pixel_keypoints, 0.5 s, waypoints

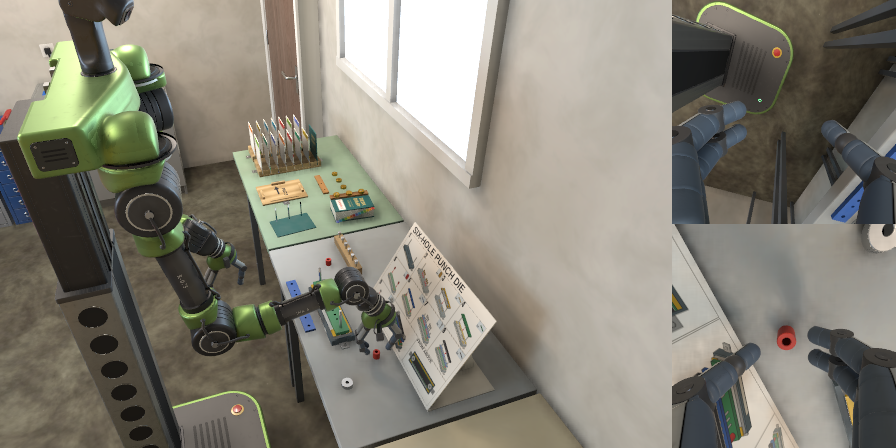R 113 332 1389, 2 82 57, -100 6 -4, 42, tips 0 -30 145, 12 29 147, -12 29 147. L -332 191 1561, 2 82 58, 81 -35 46, 68, tips 0 43 145, 12 -42 146, -12 -42 146. Base. Camera 1935, -2 -82 -57

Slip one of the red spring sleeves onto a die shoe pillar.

R541643510549688509531690510t500509499i500492499m500491499 L385546500405582501377601499t500500500i500499500m500499500 B500500500
